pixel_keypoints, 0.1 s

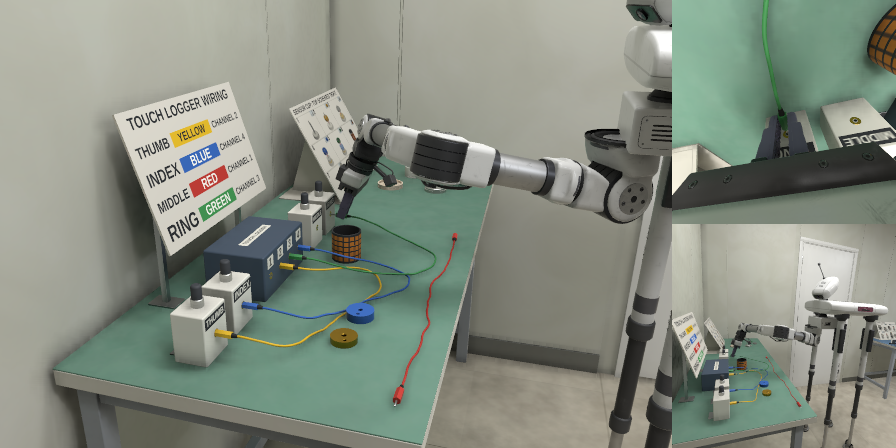R 17 -29 1525, -32 85 42, -30 33 -89, 12. Base. Camera 563, -1 -94 -35

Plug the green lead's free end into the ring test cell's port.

R519417502505479498502482505 B500500500
